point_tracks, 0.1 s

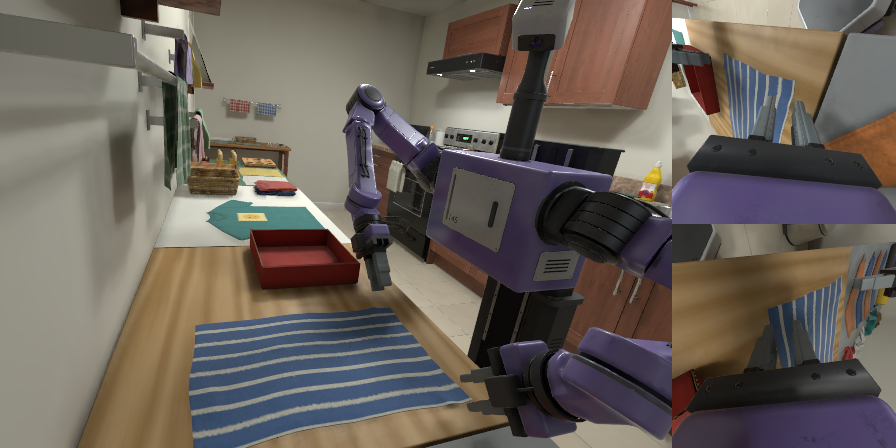R 99 130 764, 16 90 -40, 33 -43 -84, 25. L 197 235 488, -29 46 84, 13 89 -44, 25. Base. Camera 393, 11 -95 -30
0: (369.0, 232.3, 0.812)
1: (375.4, 285.0, 0.783)
2: (384.5, 279.0, 0.745)
10: (543.8, 384.8, 0.387)
11: (480.7, 408.4, 0.478)
12: (470.9, 372.8, 0.498)
base: (0.000, 0.000, 0.000)

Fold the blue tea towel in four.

0: (364.8, 229.4, 0.799)
1: (371.3, 283.1, 0.774)
2: (382.1, 277.5, 0.738)
10: (533.1, 376.3, 0.383)
11: (474.1, 405.3, 0.471)
12: (466.4, 369.4, 0.494)
